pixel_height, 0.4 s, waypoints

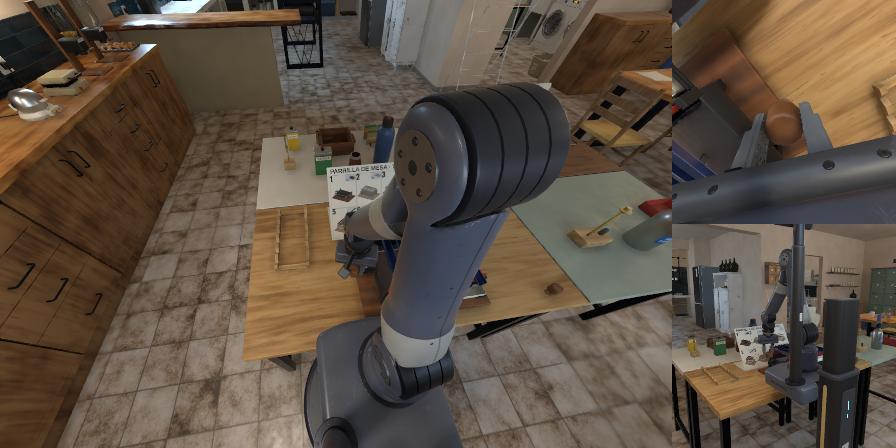R 54 630 313, -2 100 0, -99 -2 15, 34. Base. Head -8 52. Camera 793, 0 79 61, 100 0 0

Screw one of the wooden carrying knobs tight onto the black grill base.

R368262185500500499466 B500500500 E500500
